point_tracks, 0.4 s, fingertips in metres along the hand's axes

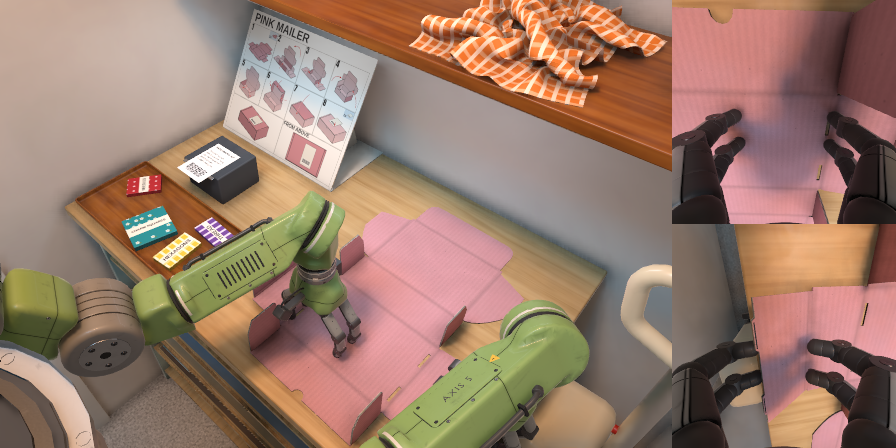R 204 289 760, -9 63 77, -72 -58 39, 46, tips 18 -31 130, 18 31 131, -18 31 131, -18 -31 131. L -26 177 898, 2 70 71, -73 -48 49, 95, tips 19 56 147, 18 -55 146, -18 -55 147, -18 57 146. Base. Camera 1580, 0 -70 -71
0: (500.5, 387.4, 0.667)
1: (491.3, 434.6, 0.748)
2: (454.9, 402.3, 0.773)
3 thumb: (0.018, -0.031, 0.130)
4 index: (0.018, 0.031, 0.131)
5 middle: (-0.018, 0.031, 0.131)
6 ring: (-0.018, -0.031, 0.131)
10: (316.9, 281.6, 0.812)
11: (297.3, 305.7, 0.926)
12: (344.3, 343.7, 0.869)
13 thumb: (0.019, 0.056, 0.147)
14 index: (0.018, -0.055, 0.146)
15 middle: (-0.018, -0.055, 0.147)
16 ring: (-0.018, 0.057, 0.146)
base: (0.000, 0.000, 0.000)

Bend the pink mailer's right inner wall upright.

0: (493.3, 373.6, 0.664)
1: (484.8, 422.5, 0.744)
2: (448.5, 390.5, 0.769)
3 thumb: (0.019, -0.030, 0.130)
10: (316.7, 286.3, 0.819)
11: (296.3, 309.4, 0.933)
12: (342.6, 347.8, 0.877)
13 thumb: (0.019, 0.055, 0.147)
14 index: (0.018, -0.056, 0.147)
15 middle: (-0.018, -0.057, 0.147)
16 ring: (-0.018, 0.056, 0.147)
